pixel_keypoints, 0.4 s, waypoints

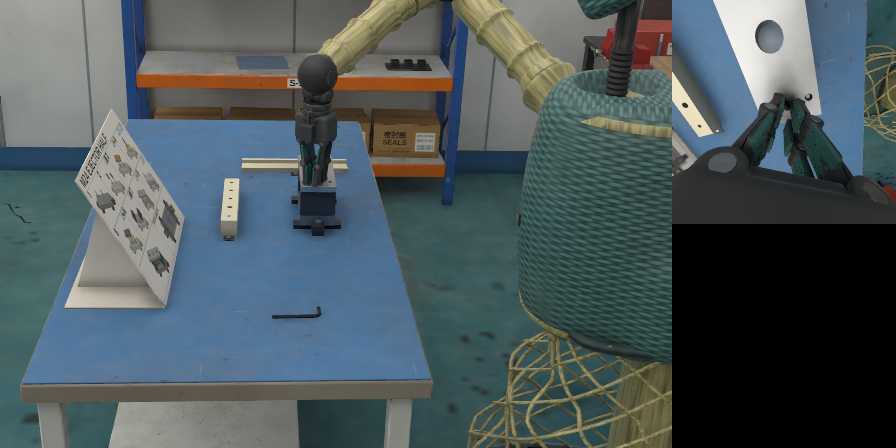R -47 -109 2131, -3 91 41, 88 22 -42, 12. Base. Camera 922, 3 -91 -42

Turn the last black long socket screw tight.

R476347504475420506476425503 B500500500
